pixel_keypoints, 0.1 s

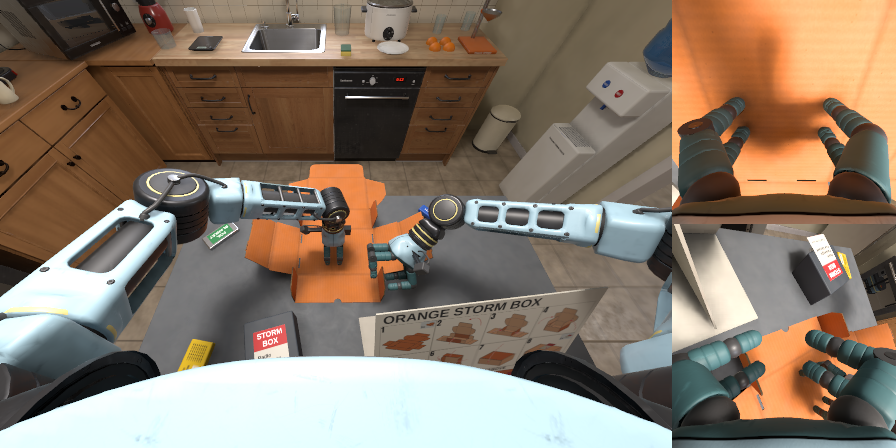R 100 135 541, -61 72 34, -79 -56 -23, 38, tips 19 -27 112, 19 27 111, -19 27 111, -19 -27 112. L -8 76 718, 0 54 84, -1 -84 54, 81, tips 19 49 131, 19 -49 131, -19 -49 131, -19 49 131. Base. Head 0 57. Camera 661, 0 -54 -84

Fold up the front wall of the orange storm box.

R577558515545617477531598483t500500500i500501500m500500500r500499499 L496508517497520509497555522t501498500i500505500m500502501r500499500 B500500500
